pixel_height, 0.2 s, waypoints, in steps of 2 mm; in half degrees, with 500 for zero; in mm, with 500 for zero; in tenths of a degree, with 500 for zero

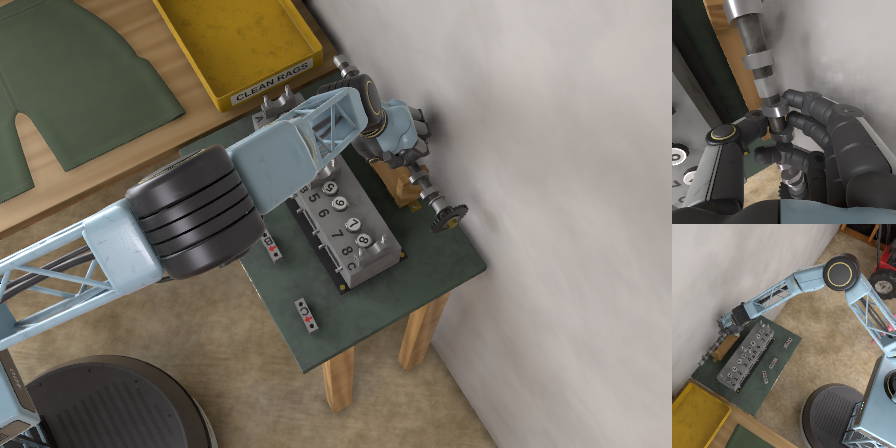R 117 1282 702, 39 90 21, 88 -43 20, 15, tips 0 -25 180, 30 7 173, 0 13 174, -30 -23 135. Base. Camera 2252, -1 92 39, 100 1 0

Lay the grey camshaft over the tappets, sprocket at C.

R404146487500500501485t500527489i500490495m500491496r500500501 B500500500
